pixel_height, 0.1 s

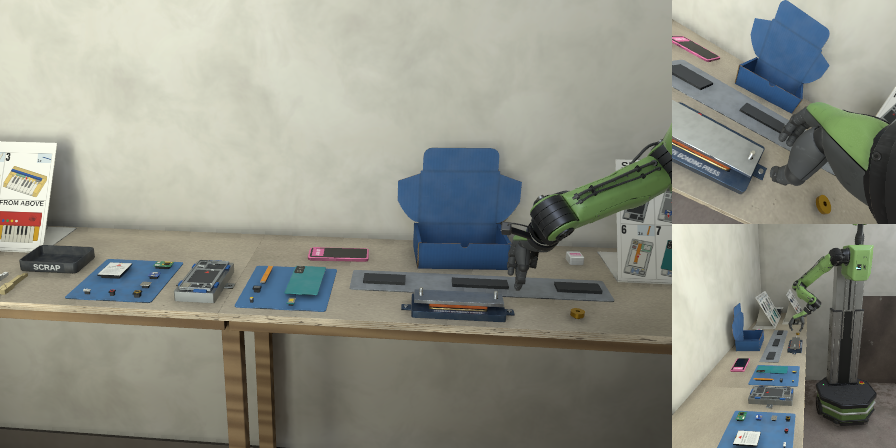R 385 590 1317, -9 99 12, 12 -11 99, 42, tips 15 20 124, 23 77 125, 7 77 125, -10 40 66. Base. Camera 675, 0 34 94, 100 0 0

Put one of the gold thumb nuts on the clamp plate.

R542279084499500502490t500502500i500497500m500497500r500500500
